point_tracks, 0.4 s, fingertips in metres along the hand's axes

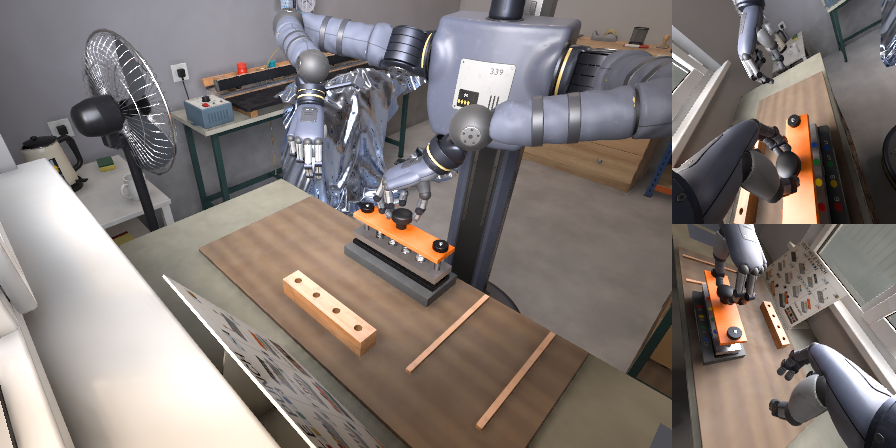R -44 -124 913, 1 83 56, -10 56 -82, 36, tips 15 21 125, 24 72 125, 6 72 125, -10 40 66, -22 40 59. L 131 -23 805, 2 82 56, 92 21 -33, 35, tips 16 -20 124, 24 -70 125, 6 -71 126, -10 -41 61, -21 -40 55. Base. Camera 596, -1 -82 -57
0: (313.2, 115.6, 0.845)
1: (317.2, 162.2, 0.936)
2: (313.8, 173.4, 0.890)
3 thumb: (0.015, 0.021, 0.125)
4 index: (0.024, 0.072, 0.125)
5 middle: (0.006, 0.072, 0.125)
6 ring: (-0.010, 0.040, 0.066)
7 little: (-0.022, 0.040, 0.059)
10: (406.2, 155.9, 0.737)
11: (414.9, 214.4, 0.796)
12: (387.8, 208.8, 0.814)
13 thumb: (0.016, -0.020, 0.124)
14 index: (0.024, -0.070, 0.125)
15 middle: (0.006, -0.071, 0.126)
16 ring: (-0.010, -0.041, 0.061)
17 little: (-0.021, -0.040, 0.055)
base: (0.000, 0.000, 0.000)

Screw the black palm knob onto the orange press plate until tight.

0: (313.1, 115.7, 0.845)
1: (317.1, 162.3, 0.936)
2: (313.7, 173.5, 0.890)
5 middle: (0.007, 0.072, 0.125)
7 little: (-0.021, 0.040, 0.059)
10: (406.5, 156.6, 0.737)
11: (406.8, 217.1, 0.790)
12: (395.8, 207.1, 0.820)
13 thumb: (0.015, -0.023, 0.124)
14 index: (0.024, -0.069, 0.125)
15 middle: (0.006, -0.070, 0.125)
16 ring: (-0.010, -0.041, 0.062)
17 little: (-0.021, -0.040, 0.056)
